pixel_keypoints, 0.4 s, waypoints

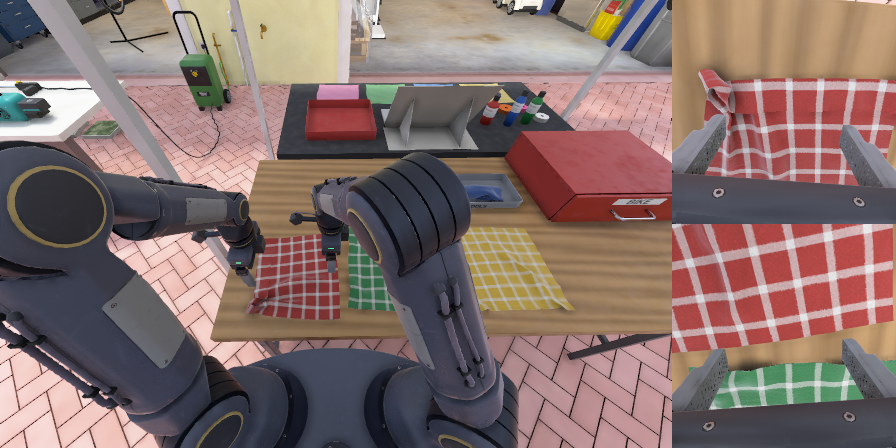R -12 81 714, 0 62 78, -1 -78 62, 99. L -217 108 668, 0 62 78, -1 -78 62, 98. Base. Head 0 52. Camera 692, 0 -62 -78

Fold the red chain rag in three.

R493504538494566539494519528 L415512570429524557423577564 B500500500
